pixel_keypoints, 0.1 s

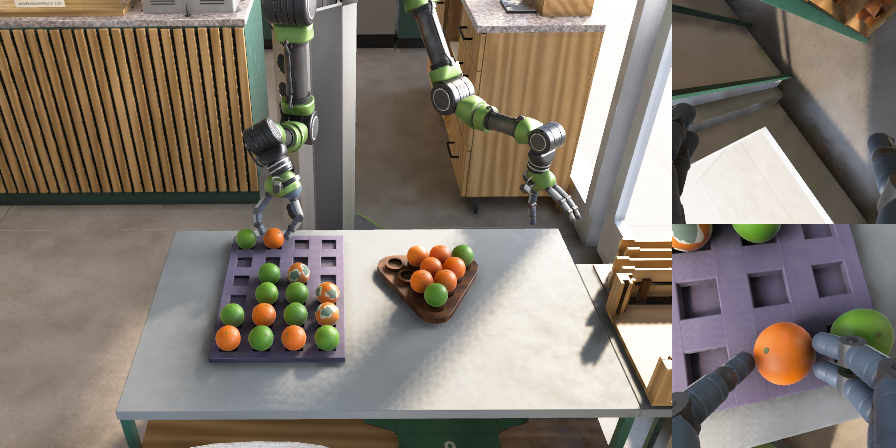R -151 18 1632, -18 98 11, -98 -18 2, 44, tips 0 -31 146, 12 30 147, -12 30 147. L 609 -17 1848, 36 92 12, -50 8 86, 126, tips 0 75 145, 12 -74 147, -12 -74 147. Camera 1781, -1 -81 -59

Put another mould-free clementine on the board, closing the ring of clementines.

R447438500448512500429507500t500500499i500495500m500499500 L700430500
